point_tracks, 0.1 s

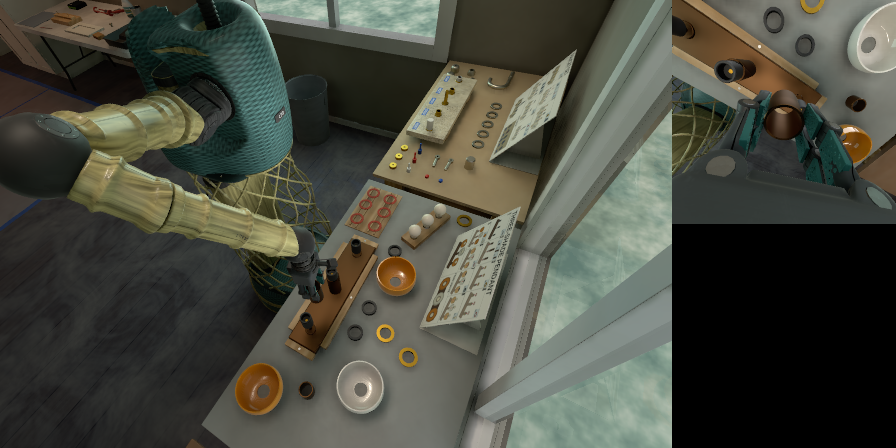R -67 186 981, 11 59 80, -24 79 -56, 43. Base. Camera 1144, -10 -60 -80
0: (304.7, 266.2, 0.886)
1: (315.0, 276.7, 0.999)
2: (309.1, 296.1, 0.964)
base: (0.000, 0.000, 0.000)

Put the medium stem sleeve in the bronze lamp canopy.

0: (303.1, 277.2, 0.904)
1: (312.9, 288.1, 1.014)
2: (307.8, 304.5, 0.984)
base: (0.000, 0.000, -0.001)
